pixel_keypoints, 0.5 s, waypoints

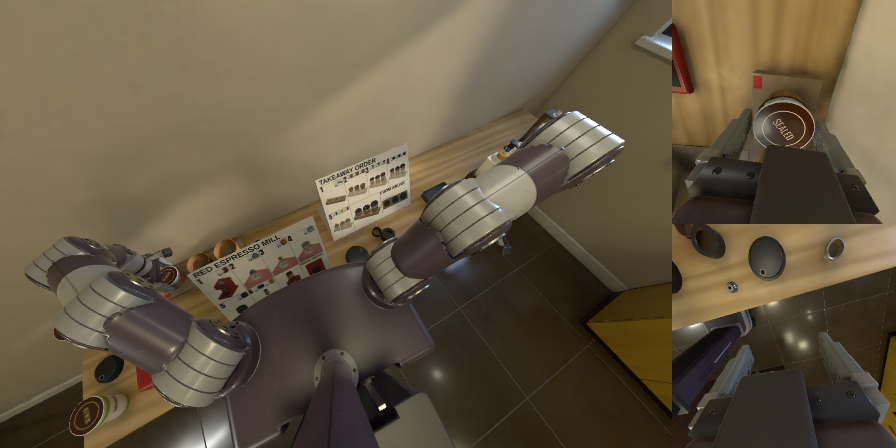R 435 56 763, 0 46 89, 91 -36 19, 94. L -635 199 843, 0 46 89, -40 -81 42, 87. Base. Camera 933, 0 -46 -89

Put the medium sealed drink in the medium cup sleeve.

R646499500 L304562483327555488331598482 B500500500
